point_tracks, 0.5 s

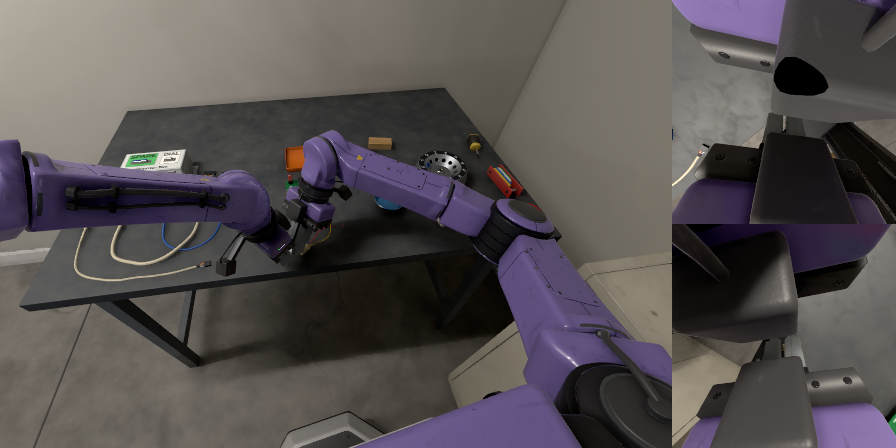R -88 48 638, -34 83 43, -74 -52 43, 9. L -113 68 618, 15 50 85, 74 52 -43, 9. Camera 567, 0 -63 -77
0: (311.4, 196.7, 0.586)
1: (298.9, 249.0, 0.632)
2: (289.9, 241.6, 0.644)
10: (260.1, 227.2, 0.516)
11: (285.4, 259.4, 0.612)
12: (276.3, 251.6, 0.624)

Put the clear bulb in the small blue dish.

0: (312.1, 195.4, 0.585)
1: (299.4, 247.4, 0.632)
2: (291.2, 240.7, 0.643)
10: (259.1, 226.4, 0.513)
11: (287.8, 261.5, 0.604)
12: (272.6, 248.5, 0.625)
